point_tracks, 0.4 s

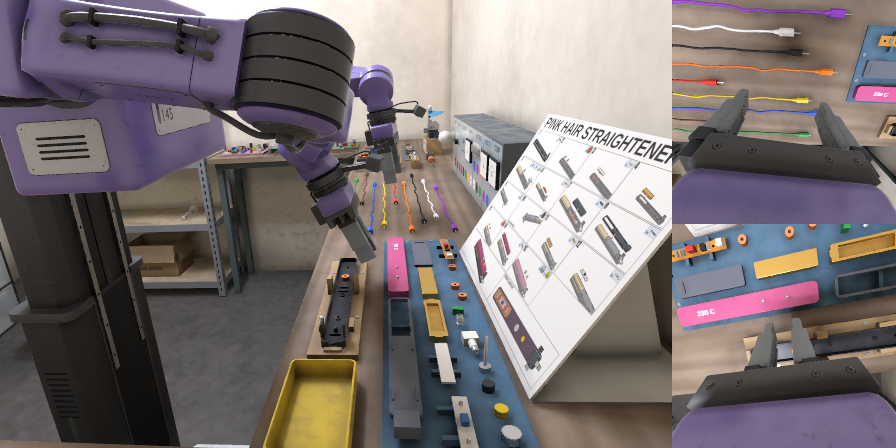R 52 46 749, 48 85 23, -11 32 -94, 24. L 139 -123 1055, 22 94 28, -24 33 -91, 94. Base. Camera 348, -7 -95 -32
0: (331.8, 189.4, 0.720)
1: (365.7, 244.6, 0.769)
2: (364.6, 254.2, 0.728)
10: (382.5, 123.3, 1.022)
11: (389.0, 177.8, 1.003)
12: (394.5, 167.6, 1.107)
base: (0.000, 0.000, 0.000)

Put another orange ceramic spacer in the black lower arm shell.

0: (396.5, 179.4, 0.736)
1: (425.7, 234.0, 0.785)
2: (427.9, 242.9, 0.744)
10: (382.7, 123.4, 1.022)
11: (389.2, 178.0, 1.003)
12: (394.7, 167.7, 1.107)
